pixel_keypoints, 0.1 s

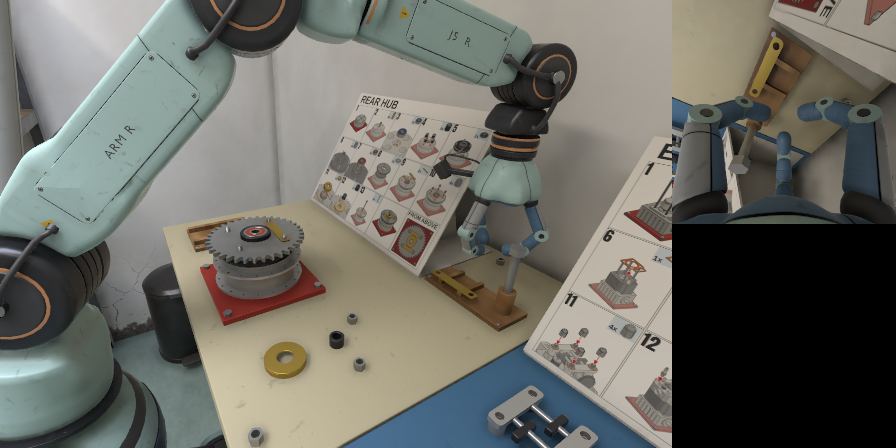R 237 41 554, -3 90 43, 86 -19 46, 33, tips 0 -24 132, 21 13 133, -22 13 132. Base. Camera 345, 1 -91 -42

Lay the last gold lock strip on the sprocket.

R662438521634553518657539521i500500500m500500500 B500500500
